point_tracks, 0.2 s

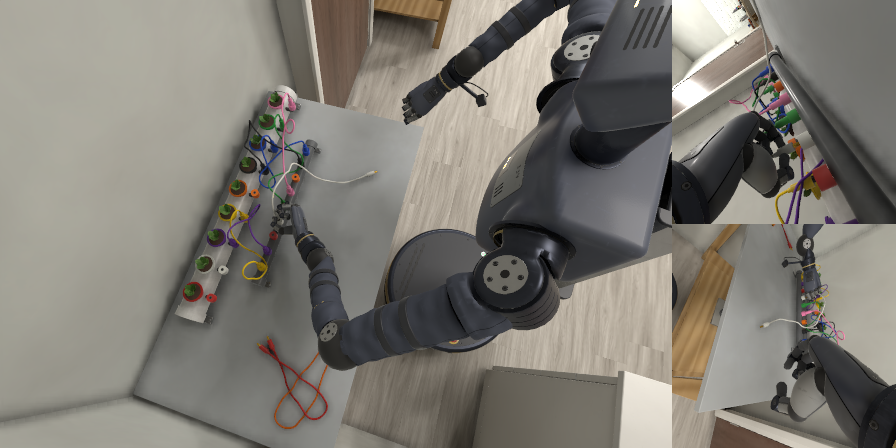R 232 -335 1126, -25 1 97, -71 67 -19, 11, tips 18 28 106, 18 66 108, 6 43 74, -10 40 66, -21 39 60. L -189 -30 1095, -93 -21 30, -30 91 -29, 1, tips 17 -35 105, 19 -57 107, 6 -45 62, -10 -43 55, -22 -42 51. Base. Camera 1106, -5 -33 -94
0: (430.6, 100.0, 1.010)
1: (414.5, 110.0, 1.129)
2: (407.5, 116.4, 1.123)
3: (0.018, 0.028, 0.106)
4: (0.018, 0.066, 0.108)
5: (0.006, 0.043, 0.074)
6: (-0.010, 0.040, 0.066)
7: (-0.021, 0.039, 0.060)
10: (308.1, 221.4, 1.059)
11: (270.1, 216.1, 1.092)
12: (272.6, 209.8, 1.098)
13: (0.017, -0.035, 0.105)
14: (0.019, -0.057, 0.107)
15: (0.006, -0.045, 0.062)
16: (-0.010, -0.043, 0.055)
17: (-0.022, -0.042, 0.051)
base: (0.000, 0.000, 0.000)

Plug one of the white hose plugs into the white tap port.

0: (430.1, 100.0, 1.010)
1: (414.0, 110.1, 1.130)
2: (407.1, 116.4, 1.124)
4: (0.018, 0.066, 0.107)
7: (-0.021, 0.039, 0.059)
10: (308.0, 221.4, 1.053)
11: (270.0, 216.0, 1.088)
12: (272.4, 209.9, 1.094)
13: (0.020, -0.052, 0.096)
14: (0.023, -0.040, 0.095)
17: (-0.022, -0.042, 0.050)
